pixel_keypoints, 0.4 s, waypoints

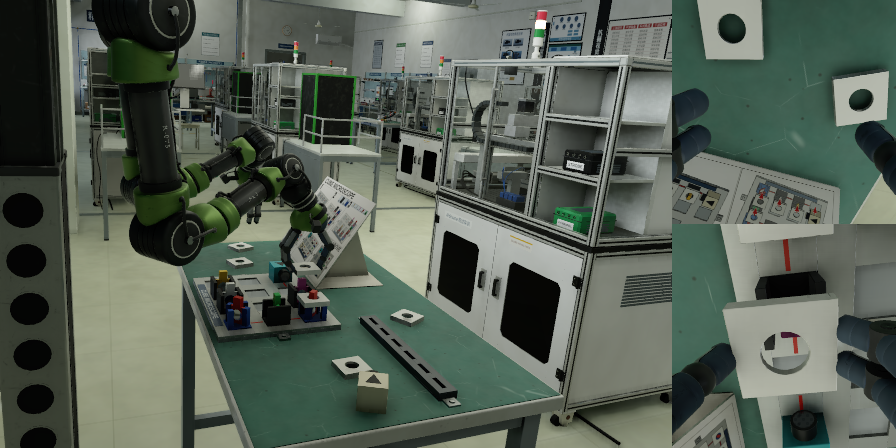R -73 97 1354, -8 97 24, -93 1 -37, 55, tips 0 -36 145, 12 36 147, -12 37 147. L -272 -28 1697, -7 97 24, -53 -24 82, 85, tips 0 51 146, 12 -51 146, -12 -51 147. Base. Camera 530, 7 -97 -24

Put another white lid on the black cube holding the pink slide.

R469497500478568498454570501t500510498i500491499m500492499 L411426500404480498417490503t500500500i500501501m500501500 B500500500
